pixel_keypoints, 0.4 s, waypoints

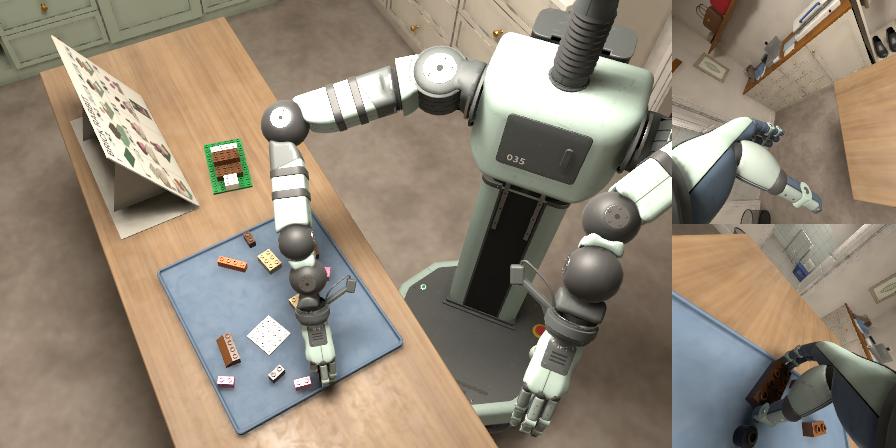R -23 275 1338, -1 57 82, 19 81 -56, 63, tips 13 1 105, 20 77 105, 5 76 105, -8 34 55. L 265 231 927, 0 57 82, 41 -75 52, 81, tips 13 10 103, 18 -89 104, 3 -89 105, -11 -90 102. Base. Camera 1280, 0 -58 -82

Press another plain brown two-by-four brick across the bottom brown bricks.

R487665500485681497490727503t500506500i500496500m500496499r500500500 L713694500 B500500500
